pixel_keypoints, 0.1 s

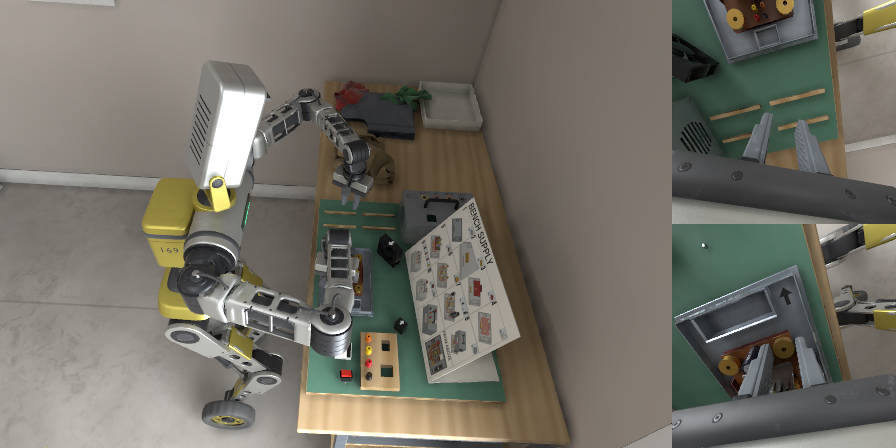R -5 177 1310, -5 64 76, -98 -16 7, 28. L 44 -65 1398, -6 64 76, -87 -41 28, 28. Base. Camera 1988, 5 -64 -76

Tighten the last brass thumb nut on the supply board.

R500554500505586506489593494 L516426500 B500500500
